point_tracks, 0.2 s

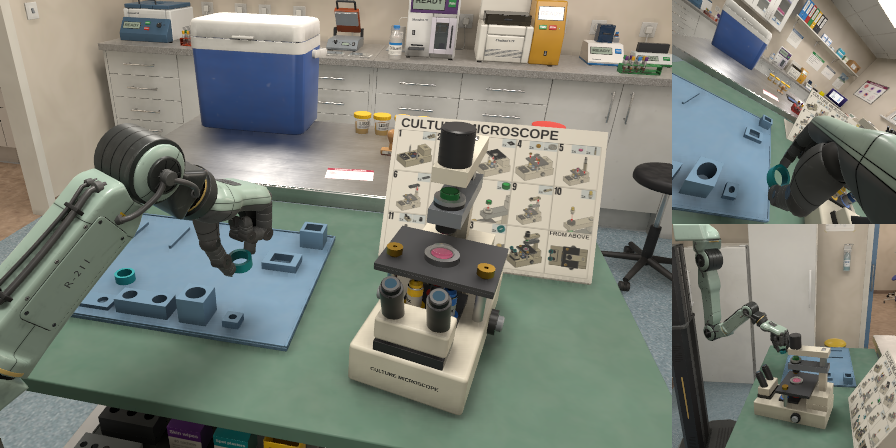R -142 45 778, 7 79 61, 49 -56 67, 17, tips 20 30 149, 20 79 150, 8 54 76, -13 51 68. Camera 561, 3 -89 -45
0: (221.9, 185.5, 0.705)
1: (230.7, 260.9, 0.766)
2: (246.0, 245.9, 0.791)
3: (0.020, 0.030, 0.149)
4: (0.020, 0.079, 0.150)
5: (0.008, 0.054, 0.076)
6: (-0.013, 0.051, 0.068)

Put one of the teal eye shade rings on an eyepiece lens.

0: (251.4, 186.2, 0.676)
1: (263.3, 259.9, 0.744)
2: (273.2, 250.8, 0.757)
3: (0.021, 0.041, 0.147)
4: (0.022, 0.070, 0.148)
6: (-0.013, 0.051, 0.067)
